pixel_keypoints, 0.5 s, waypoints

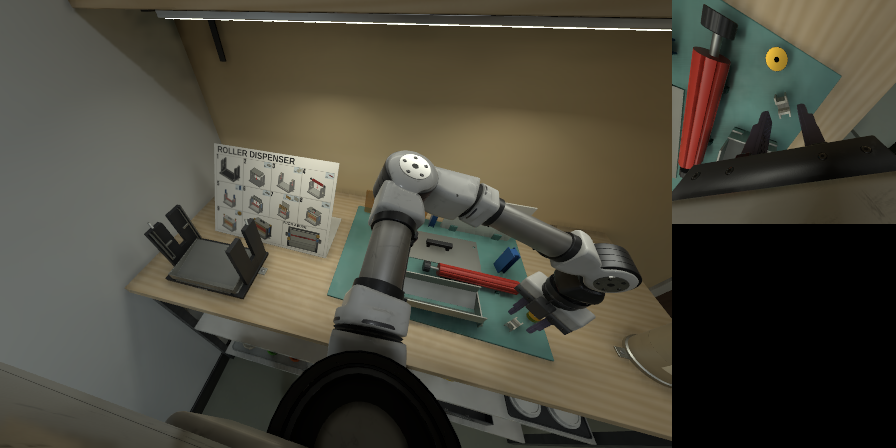R 451 228 538, 0 69 72, 41 66 -63, 37. Base. Head 14 46. Camera 604, 0 -69 -72

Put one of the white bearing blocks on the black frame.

R712612543669629535690661538 B500500500
